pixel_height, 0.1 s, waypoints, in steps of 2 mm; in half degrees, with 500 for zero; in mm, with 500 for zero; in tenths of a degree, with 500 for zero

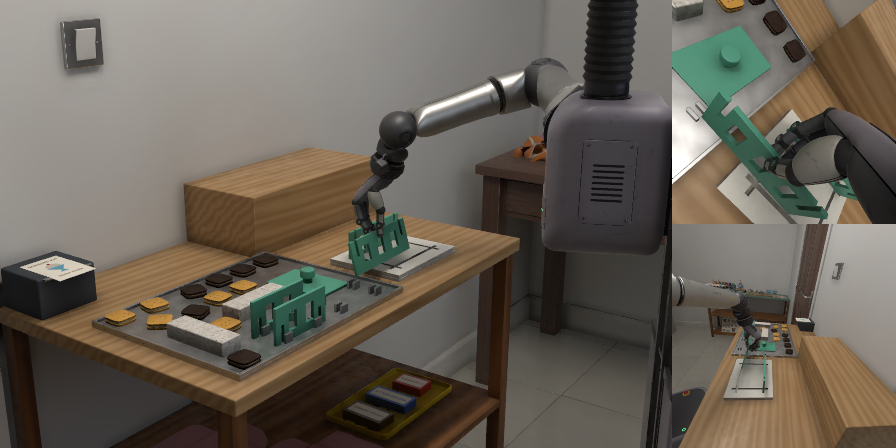R 72 532 1651, 25 95 -19, -78 32 54, 0, tips 13 34 104, 19 47 104, 2 46 102, -11 57 102. Base. Camera 1421, 0 30 95, 100 1 0

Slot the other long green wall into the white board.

R402219444484495479500t502525488i498489495m502491495r500500500 B500500500
